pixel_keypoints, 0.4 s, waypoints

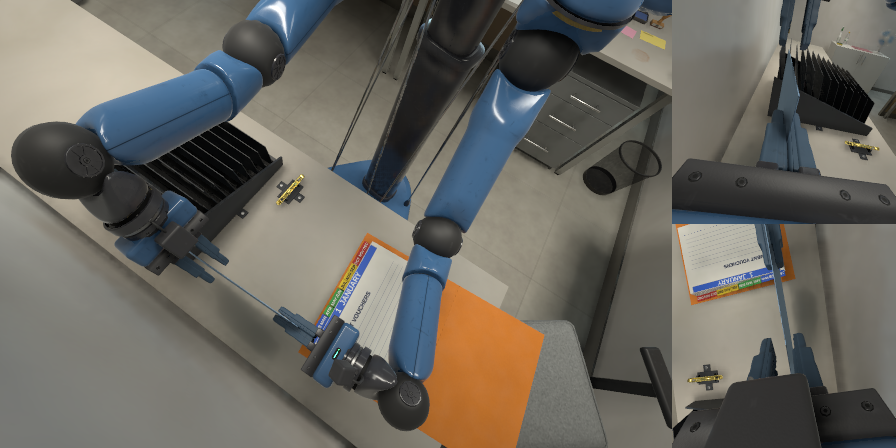R -194 65 466, 33 57 75, -54 77 -35, 22. L -88 159 508, -84 -46 29, 54 -77 35, 4. Base. Camera 760, 11 -37 -92

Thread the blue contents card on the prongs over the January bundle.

R344525590403566573387597575 L507700500451631498444645501 B500500500
